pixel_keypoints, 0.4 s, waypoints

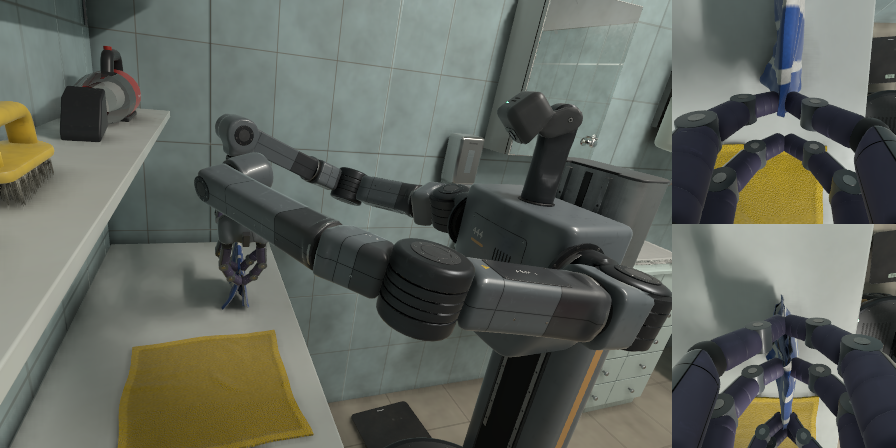R -267 23 1040, -12 93 36, 95 0 32, 0, tips 22 -5 177, 22 7 177, -22 11 177, -22 -8 177. L -224 113 918, -20 79 58, 95 0 33, 0, tips 22 8 175, 22 -11 175, -22 -5 177, -22 7 177. Camera 1445, 11 -93 -35

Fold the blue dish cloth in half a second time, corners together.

R401448500t500528484i500461475m500462477r500537477 L408511500t500478487i500533481m500538475r500462476
